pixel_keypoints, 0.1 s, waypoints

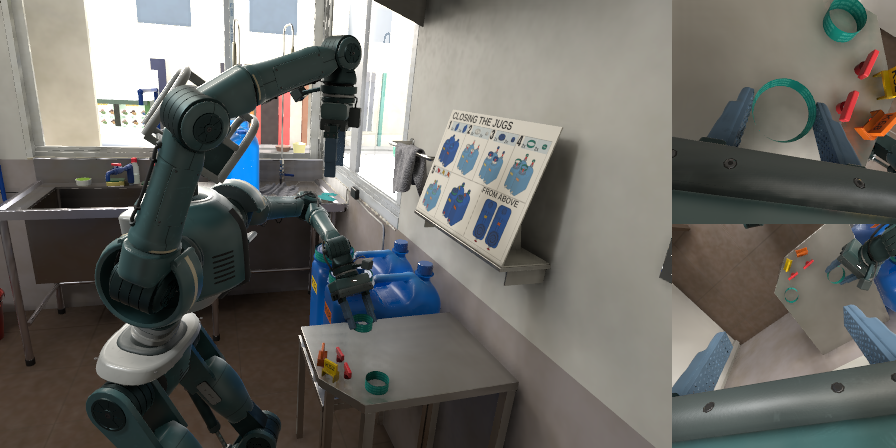R -3 -118 871, -6 95 32, 14 -31 94, 110. L 70 258 1158, 31 92 -24, -83 14 -54, 57. Base. Camera 1482, 6 -95 -32

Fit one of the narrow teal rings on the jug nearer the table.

R501318500 L510533544525593560535581568 B500500500
